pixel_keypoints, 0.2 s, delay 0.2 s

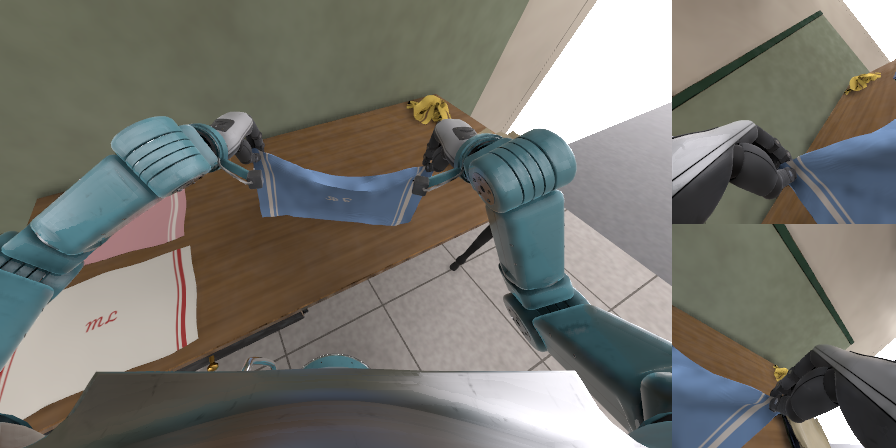R 189 -124 449, 3 18 98, 6 -98 18, 0, tips 15 38 124, 22 49 125, 4 46 124. L -166 -142 463, 2 17 98, -6 98 -17, 0, tips 18 -45 121, 23 -56 125, 6 -52 124. Base. Head 0 55. Camera 1369, 0 -57 -82

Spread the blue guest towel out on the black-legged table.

R623353500t505538479i496474485m501490493 L390341500419405499420387501t502473485i496526487m499510495
